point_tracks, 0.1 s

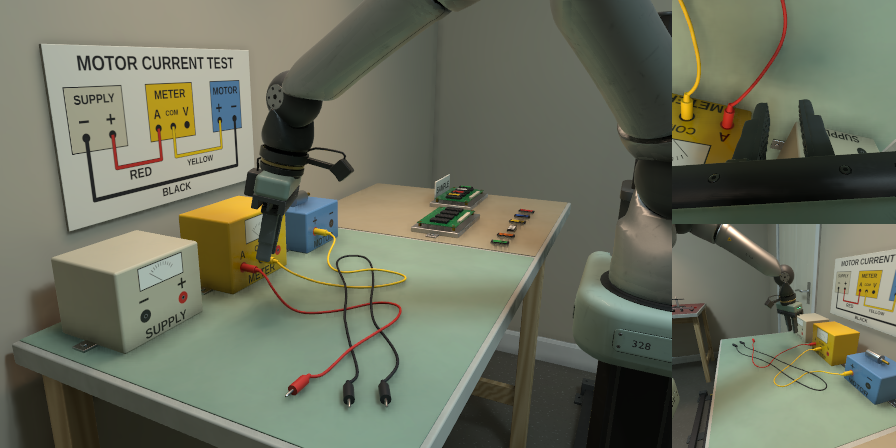R -103 37 814, -21 93 29, -10 28 -96, 26. Base. Camera 363, -1 -96 -28
0: (280.2, 170.3, 0.778)
1: (269.4, 242.9, 0.835)
2: (262.5, 252.8, 0.792)
base: (0.000, 0.000, 0.000)

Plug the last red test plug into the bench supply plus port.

0: (285.6, 177.0, 0.740)
1: (269.8, 254.3, 0.791)
2: (271.3, 265.3, 0.748)
